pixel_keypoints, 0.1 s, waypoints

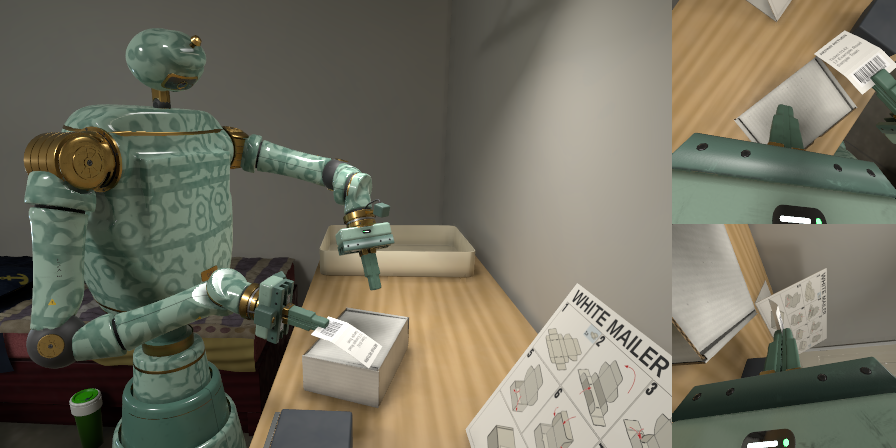R -27 181 772, 92 23 -33, 14 -95 -29, 0. L 80 123 886, 20 95 -23, -95 14 -28, 0. Base. Camera 502, -1 -97 -23

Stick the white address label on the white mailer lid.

R449595626500627634501613635 L525505500531589499543586501 B500500500
